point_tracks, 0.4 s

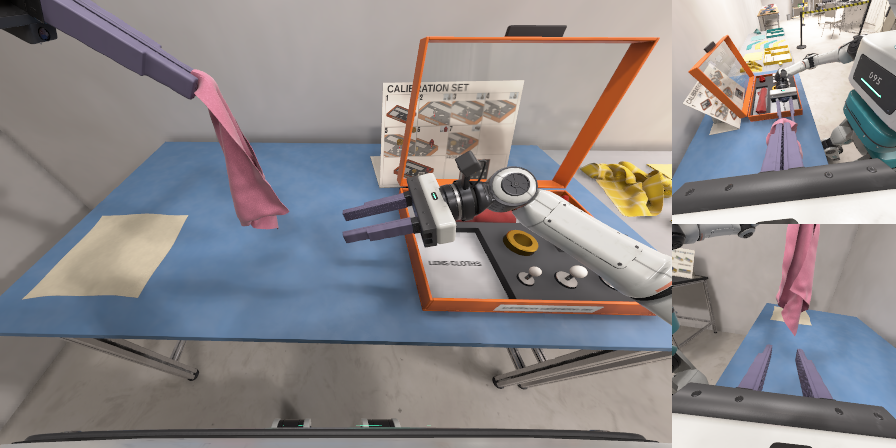R 27 2 424, -94 21 26, 2 -74 67, 44. L -168 -160 251, 82 39 42, -1 74 -67, 2. Base. Head 0 48. Camera 471, 0 -67 -74
0: (414.9, 209.5, 0.392)
1: (349.7, 237.3, 0.403)
2: (348.9, 212.0, 0.445)
10: (37.8, -8.1, 0.201)
11: (180.2, 83.3, 0.244)
12: (189.2, 77.2, 0.259)
base: (0.000, 0.000, 0.000)
head: (-0.001, 0.836)

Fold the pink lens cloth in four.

0: (411.5, 204.8, 0.371)
1: (341.7, 231.7, 0.378)
2: (341.7, 206.6, 0.419)
10: (37.6, -8.3, 0.201)
11: (180.5, 82.9, 0.244)
12: (188.7, 77.3, 0.258)
